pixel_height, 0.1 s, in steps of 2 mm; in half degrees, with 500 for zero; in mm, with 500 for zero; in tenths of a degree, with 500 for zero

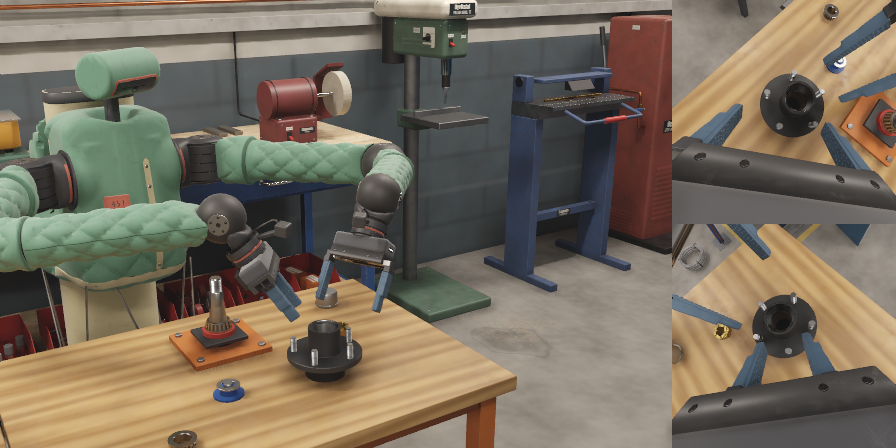R -89 560 1282, 57 82 0, -1 0 -100, 50. L 14 561 1318, -30 82 -49, -86 0 52, 110. Base. Camera 1515, -1 30 95, 100 2 0

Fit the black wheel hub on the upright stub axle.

R292306478500500500480 L348298477500500500460 B500500500
